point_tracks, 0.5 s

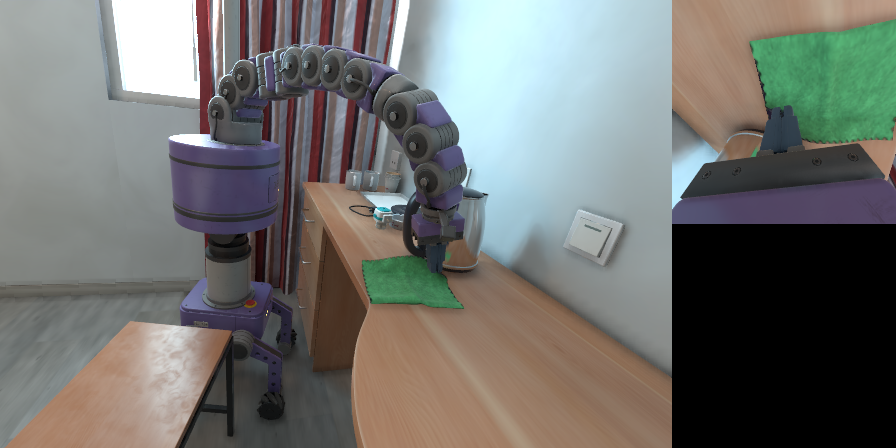R 223 93 686, 10 88 46, -99 13 -4, 3. Base. Camera 1118, 11 -93 -35
0: (436.6, 216.6, 0.631)
1: (438.8, 263.2, 0.687)
2: (428.6, 264.7, 0.686)
base: (0.000, 0.000, 0.000)

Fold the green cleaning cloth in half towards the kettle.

0: (436.5, 225.7, 0.648)
1: (439.6, 269.6, 0.706)
2: (428.9, 271.1, 0.706)
